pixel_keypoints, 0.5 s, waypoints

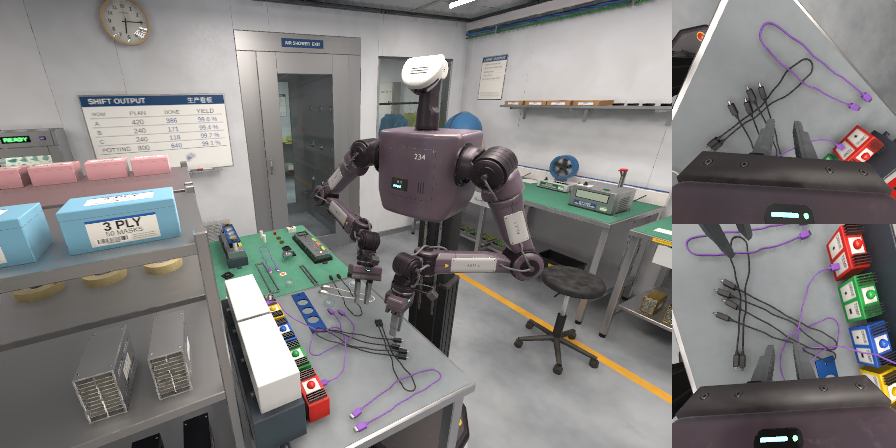R 89 265 1113, -12 99 -7, -94 -14 -31, 26. L 181 322 981, -12 96 24, -53 15 -84, 26. Base. Camera 790, -2 -93 -36

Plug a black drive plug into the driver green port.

R528561500 L559624528566679531568665533 B500500500
